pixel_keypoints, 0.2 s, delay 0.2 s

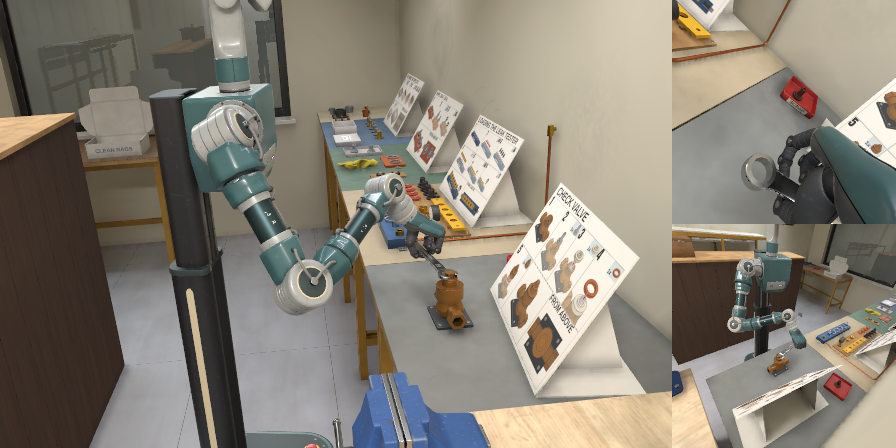R 221 86 1494, 7 93 35, 97 -14 20, 0, tips 16 37 105, 22 48 104, 7 46 61, -10 44 55, -22 42 50. Base. Camera 684, -6 -94 -34

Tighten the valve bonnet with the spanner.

R606480501602550502610549500t504519488i502488490m500498505r500498504l501498504 B500500500
